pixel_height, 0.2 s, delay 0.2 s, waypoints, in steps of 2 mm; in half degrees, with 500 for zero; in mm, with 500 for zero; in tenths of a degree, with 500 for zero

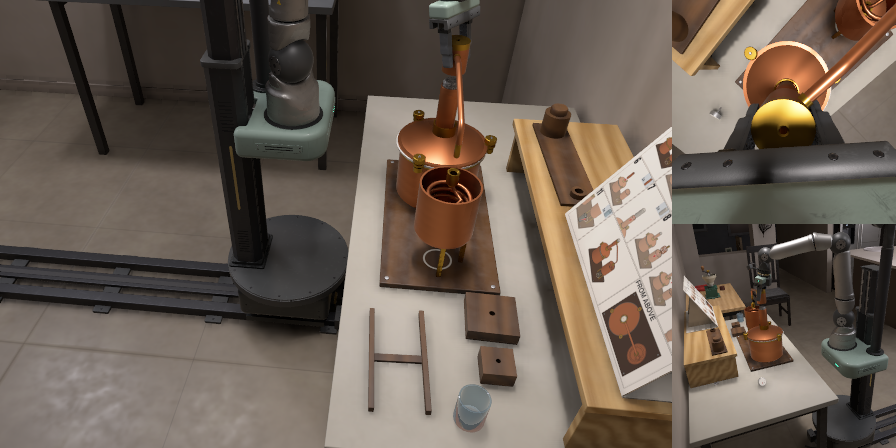R 261 521 1119, 16 97 -16, -72 1 -70, 51. Base. Camera 1596, 1 67 75, 100 -1 0

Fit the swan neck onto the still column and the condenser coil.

R456056538499500500490 B500500500
